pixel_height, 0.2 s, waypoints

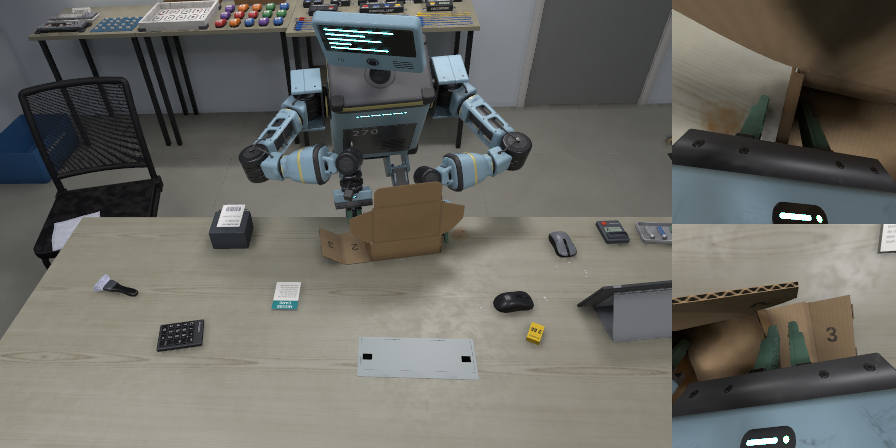R -6 1051 1170, 4 94 -34, -99 0 -12, 14. L 256 1148 1199, 17 91 -39, -98 13 -13, 39. Base. Camera 1169, -4 66 75, 100 6 0

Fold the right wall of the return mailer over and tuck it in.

R325233113512500502500 L438244003498501499501 B500500500
